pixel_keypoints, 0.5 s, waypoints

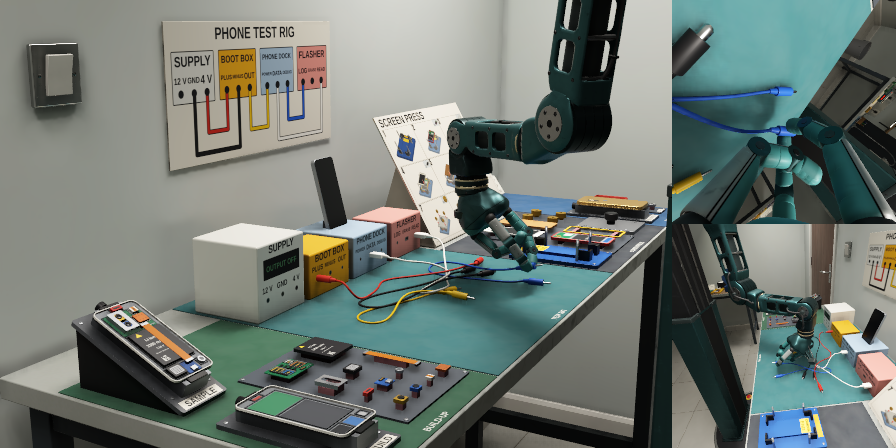R 327 69 1550, 58 78 -22, 59 -59 -55, 20, tips 0 29 106, 10 6 154, -12 7 154. Base. Camera 454, -1 -98 -22

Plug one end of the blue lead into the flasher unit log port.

R623462493661540516672526528t500500500i485492492m515491491 B500500500
